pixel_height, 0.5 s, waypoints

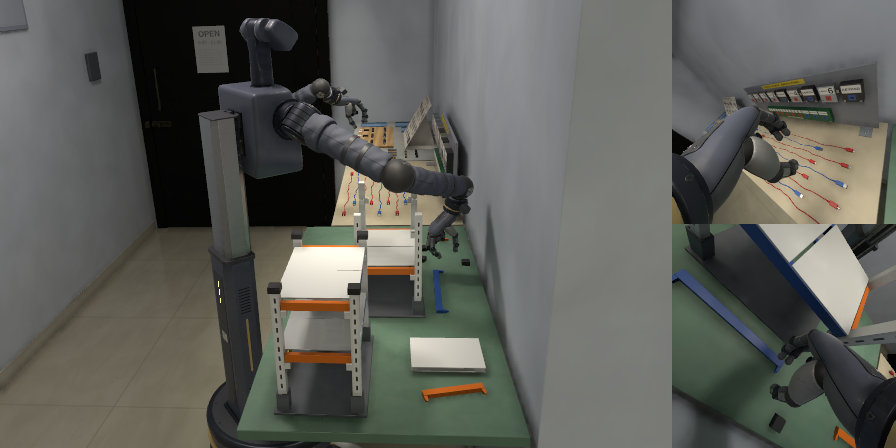R 330 808 1818, 29 95 7, -96 29 0, 40, tips 14 19 124, 24 74 125, 6 74 126, -10 41 66, -22 39 60. L 75 499 2431, 33 94 6, -70 29 -65, 40, tips 15 -20 124, 23 -74 125, 6 -74 125, -10 -40 66, -22 -39 60. Base. Camera 903, -1 36 93, 100 4 0

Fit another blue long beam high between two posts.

R437276040494512532500t500501500i500500500m500500500r500500500l500500500 L358121404500500500499t500500500i500501501m500500500r500500500l500500500 B500500500
